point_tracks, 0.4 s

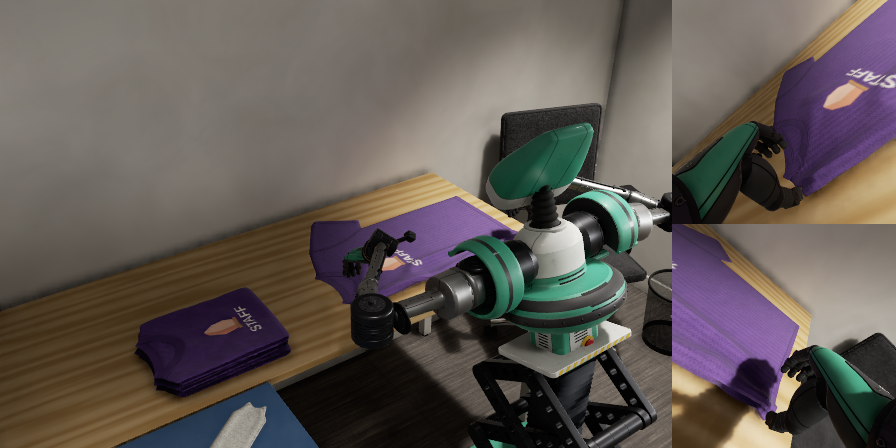R 596 -17 2227, -1 83 56, -53 -48 70, 60, tips 15 9 125, 21 84 125, 4 85 125, -13 85 121, -28 87 109. L 80 156 1966, -1 83 55, 51 48 -71, 60, tips 15 -9 125, 21 -84 125, 4 -84 125, -13 -84 122, -27 -84 111. Base. Camera 1209, -4 -86 -50
0: (524.8, 186.1, 2.160)
1: (527.7, 223.9, 2.199)
2: (509.9, 212.1, 2.255)
3: (0.015, 0.009, 0.125)
4: (0.021, 0.084, 0.125)
5: (0.004, 0.085, 0.125)
6: (-0.013, 0.085, 0.121)
7: (-0.028, 0.087, 0.109)
10: (364.5, 243.3, 1.900)
11: (370.6, 285.1, 1.938)
12: (355.5, 270.0, 1.995)
13: (0.015, -0.009, 0.125)
14: (0.021, -0.084, 0.125)
15: (0.004, -0.084, 0.125)
16: (-0.013, -0.084, 0.122)
17: (-0.027, -0.084, 0.111)
base: (0.000, 0.000, 0.000)

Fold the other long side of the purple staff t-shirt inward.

0: (521.7, 184.4, 2.171)
1: (524.3, 221.8, 2.210)
2: (507.5, 210.8, 2.264)
3: (0.015, 0.011, 0.125)
4: (0.021, 0.081, 0.125)
5: (0.004, 0.081, 0.125)
6: (-0.013, 0.082, 0.121)
7: (-0.028, 0.083, 0.109)
10: (361.9, 240.8, 1.911)
11: (367.7, 282.2, 1.950)
12: (353.4, 268.0, 2.004)
13: (0.015, -0.012, 0.124)
14: (0.021, -0.081, 0.125)
15: (0.004, -0.081, 0.125)
16: (-0.013, -0.081, 0.122)
17: (-0.028, -0.087, 0.109)
